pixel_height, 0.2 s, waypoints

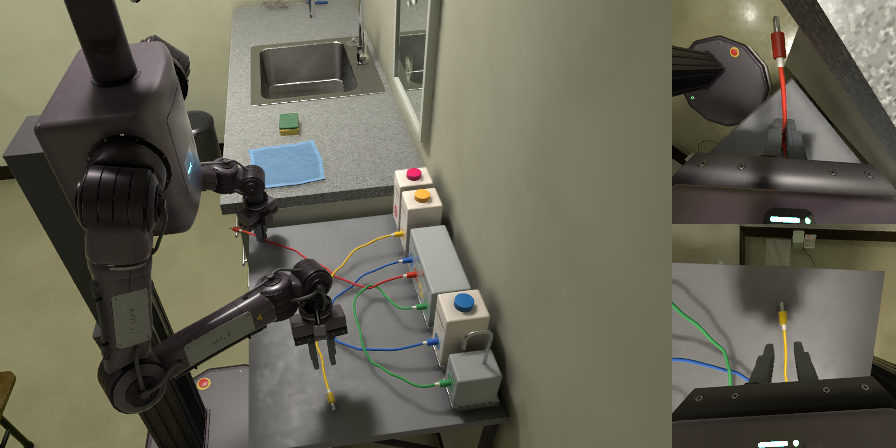R -71 971 641, 7 97 -25, -97 0 -25, 26. L -265 1045 1114, -3 100 2, 63 0 78, 5. Base. Camera 1057, -3 67 74, 100 5 0

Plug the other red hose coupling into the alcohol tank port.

R323359087 L261236012500500500495 B500500500
